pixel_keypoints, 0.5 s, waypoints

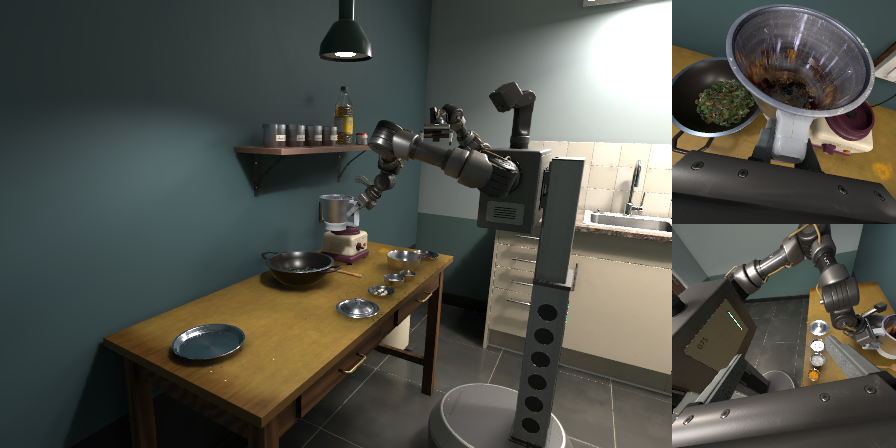R 429 -352 1734, -22 66 -72, -97 -6 25, 110. L 65 -45 1729, -64 60 47, 47 -18 86, 23. Camera 612, 2 -97 -22

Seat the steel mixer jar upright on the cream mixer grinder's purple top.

R599356500 L534451564520475565518475579
